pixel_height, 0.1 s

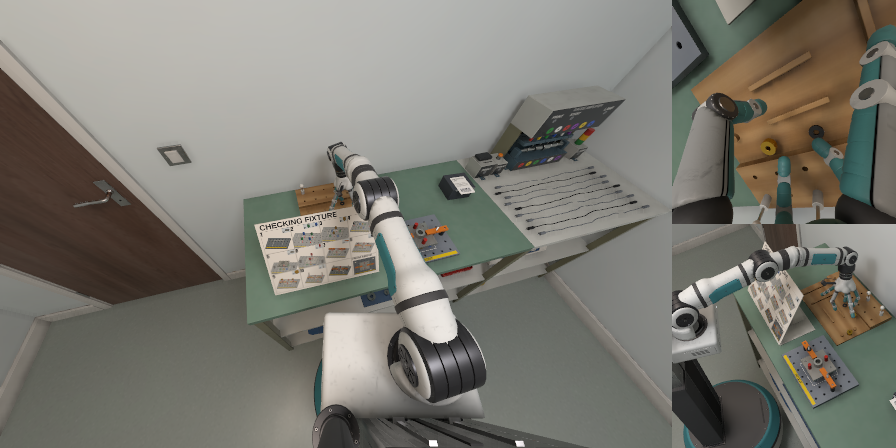R 67 802 721, 24 96 -15, -36 23 91, 75, tips 0 -45 147, 113 -37 129, 27 37 146, -26 37 146, -112 -37 129. Base. Camera 860, 0 81 59, 100 0 0

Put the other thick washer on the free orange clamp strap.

R349200050500500500499t500500500i500500500m500499500r500500500l500500500
